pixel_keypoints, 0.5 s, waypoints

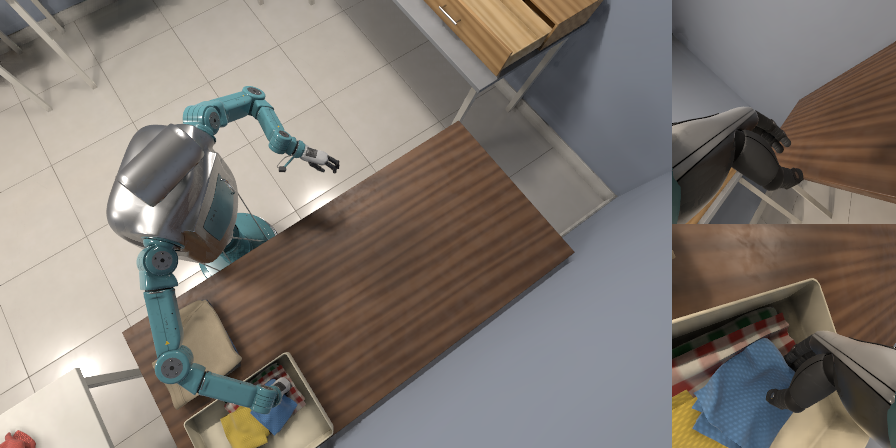R -210 624 1309, -19 75 64, 58 -44 69, 28, tips 15 25 124, 21 69 125, 5 69 125. L -30 -211 1421, 41 33 85, -89 -4 45, 37, tips 15 -21 125, 21 -72 125, 4 -73 125. Base. Camera 1487, 0 -29 -96

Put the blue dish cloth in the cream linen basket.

R445730490438760493445748488t500500499i500500500m500501500 L477395500484418502499418498t500501500i500500500m500501501 B500500500
